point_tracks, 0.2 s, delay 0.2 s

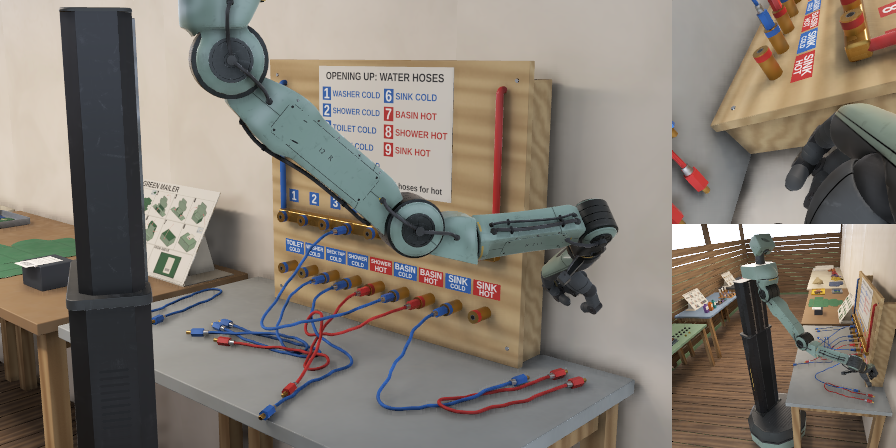R 489 168 1715, 45 79 42, -49 -18 85, 19, tips 22 29 129, 23 83 131, 8 52 89, -14 48 80. Base. Camera 683, -1 -98 -20
0: (557.2, 260.7, 1.664)
1: (584.6, 308.9, 1.698)
2: (570.5, 303.8, 1.732)
3: (0.022, 0.029, 0.129)
4: (0.023, 0.083, 0.131)
5: (0.008, 0.052, 0.089)
6: (-0.014, 0.048, 0.080)
base: (0.000, 0.000, 0.000)

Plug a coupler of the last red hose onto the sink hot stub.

0: (556.3, 279.9, 1.672)
1: (583.7, 327.5, 1.706)
2: (569.5, 322.1, 1.740)
3: (0.022, 0.030, 0.129)
4: (0.022, 0.084, 0.131)
